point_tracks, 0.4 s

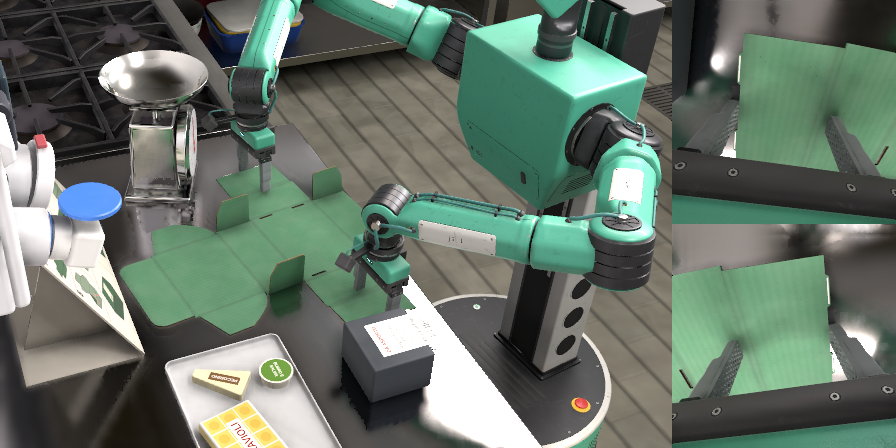R -174 -103 1950, -2 83 56, -54 -48 69, 86. L 69 137 1652, -8 76 64, -54 -57 62, 86. Base. Camera 1115, 5 -80 -60
0: (251.2, 124.3, 1.882)
1: (265.3, 185.7, 1.913)
2: (241.6, 163.6, 1.987)
10: (381.0, 249.3, 1.575)
11: (357.2, 280.9, 1.685)
12: (390.5, 317.8, 1.620)
base: (0.000, 0.000, 0.000)

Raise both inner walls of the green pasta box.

0: (253.8, 112.7, 1.856)
1: (268.2, 175.1, 1.885)
2: (244.3, 153.9, 1.959)
10: (379.2, 231.1, 1.563)
11: (355.1, 263.3, 1.673)
12: (387.7, 300.0, 1.609)
